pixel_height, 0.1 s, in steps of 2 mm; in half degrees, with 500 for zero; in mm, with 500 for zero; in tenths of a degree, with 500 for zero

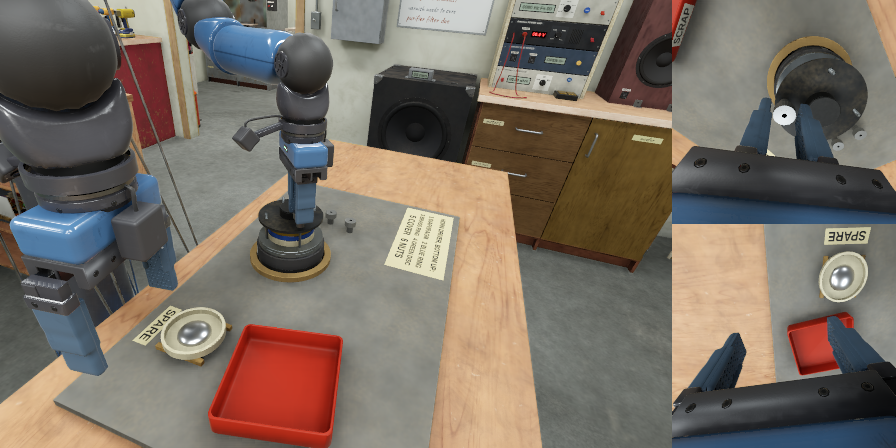R -174 258 244, 0 100 0, 18 0 98, 94. L -38 298 525, 0 100 0, -37 0 93, 30. Base. Camera 1287, 4 52 85, 100 -7 0

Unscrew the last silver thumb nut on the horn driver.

R128311514 L300209494500558500500 B500500500
